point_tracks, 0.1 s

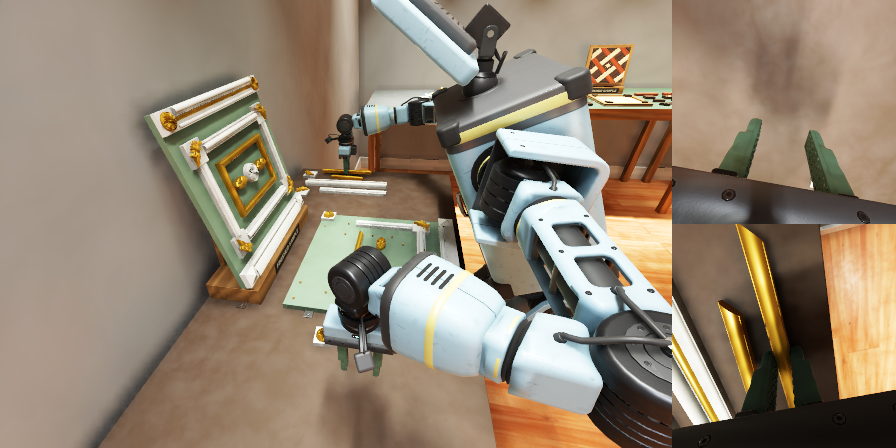R 49 -246 1477, 5 84 54, 20 -54 82, 15. L 43 250 577, 4 84 54, -97 -9 21, 46. Base. Camera 623, -5 -84 -54
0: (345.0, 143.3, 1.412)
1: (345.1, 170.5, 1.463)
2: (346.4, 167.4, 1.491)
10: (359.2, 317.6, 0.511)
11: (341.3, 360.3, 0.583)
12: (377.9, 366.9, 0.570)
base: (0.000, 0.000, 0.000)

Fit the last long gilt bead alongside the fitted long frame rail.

0: (344.9, 137.6, 1.397)
1: (345.2, 164.9, 1.450)
2: (346.2, 162.6, 1.473)
10: (359.1, 317.6, 0.511)
11: (341.2, 360.3, 0.584)
12: (377.9, 366.8, 0.570)
